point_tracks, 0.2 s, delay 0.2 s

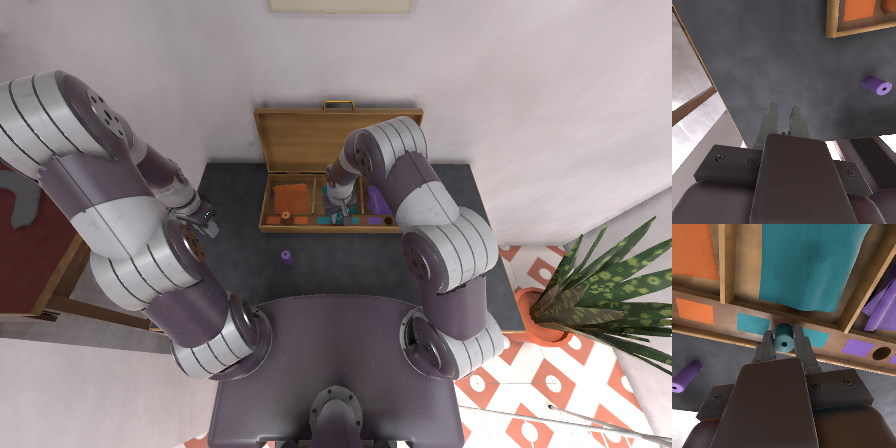R 7 -25 849, -2 45 89, 91 -36 21, 29. L -355 17 712, 0 51 86, 94 30 -18, 19. Base. Head 0 60. Camera 1577, 0 -50 -87
0: (338.3, 195.8, 0.742)
1: (330.4, 218.0, 0.844)
2: (343.7, 212.8, 0.854)
10: (186.6, 204.5, 0.608)
11: (214.2, 231.1, 0.708)
12: (202.2, 226.8, 0.715)
base: (0.000, 0.000, 0.000)
head: (-0.001, 1.046)

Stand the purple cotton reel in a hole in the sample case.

0: (337.2, 190.4, 0.713)
1: (327.5, 214.9, 0.814)
2: (344.4, 208.0, 0.827)
10: (186.7, 204.4, 0.608)
11: (214.2, 231.0, 0.708)
12: (202.2, 226.8, 0.715)
head: (-0.002, 1.044)
